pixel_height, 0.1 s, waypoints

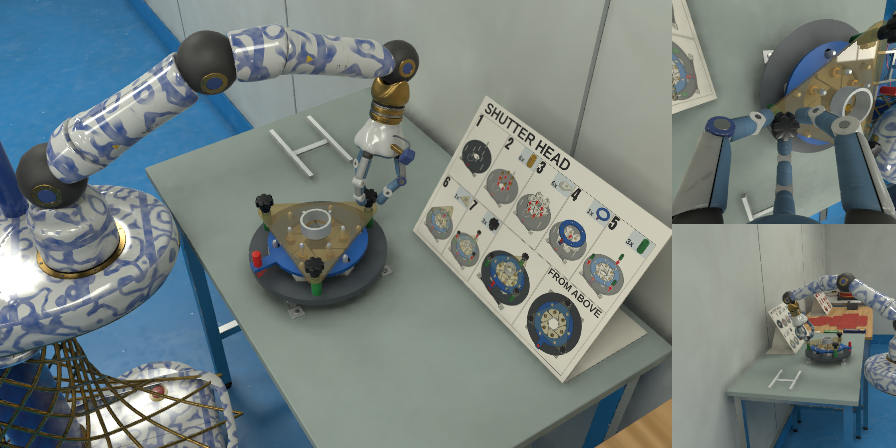R 24 875 998, -21 93 -29, -98 -19 10, 29, tips 0 -22 146, 21 11 146, -19 12 145. Base. Camera 994, -3 69 73, 100 4 0

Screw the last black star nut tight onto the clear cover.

R368195118500535500485t500508497i490495496m508495496 B501501500
